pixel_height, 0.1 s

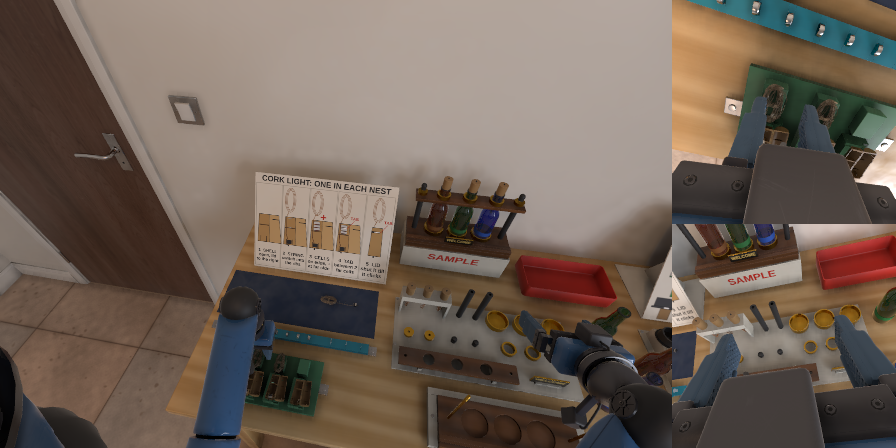R 399 563 277, 15 57 81, 98 0 -18, 94. L -186 805 326, 0 100 0, 100 0 -7, 34. Base. Camera 866, 0 73 68, 100 0 0

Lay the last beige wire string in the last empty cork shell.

R555324303 L274338065499469500506
